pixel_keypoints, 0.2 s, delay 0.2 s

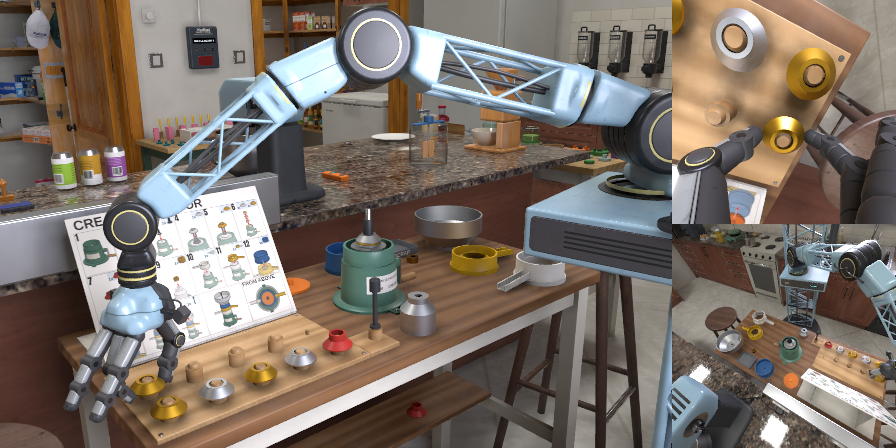R -318 264 1071, 1 97 25, -53 21 -82, 55, tips 0 -41 176, 30 121 160, 0 37 178, -30 121 160. Base. Camera 573, -3 -96 -28

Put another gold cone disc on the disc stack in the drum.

R314586501333677496306696507t500502499i500492505m500495499r500494505 B500500500
